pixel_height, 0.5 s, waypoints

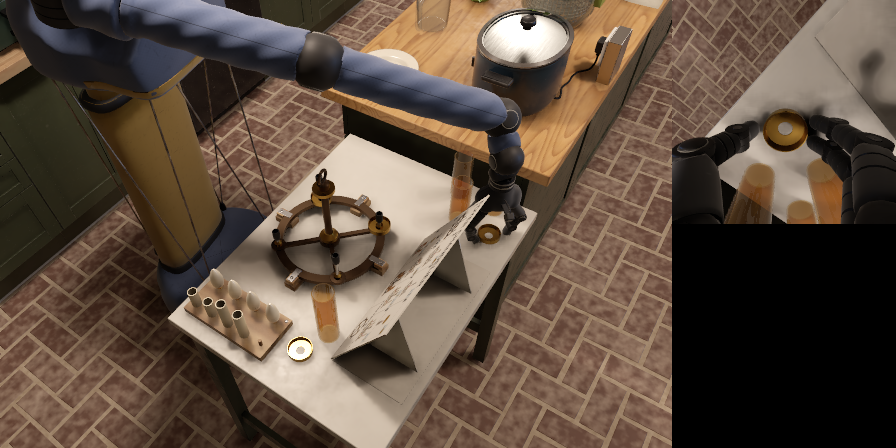R 324 1233 988, 0 100 0, -99 0 -10, 64, tips 0 -44 176, 15 42 178, -15 42 178. Base. Camera 1255, -5 77 64, 100 7 0

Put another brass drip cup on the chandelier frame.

R490231020499500498484t500509500i500491500m500492500 B500501500
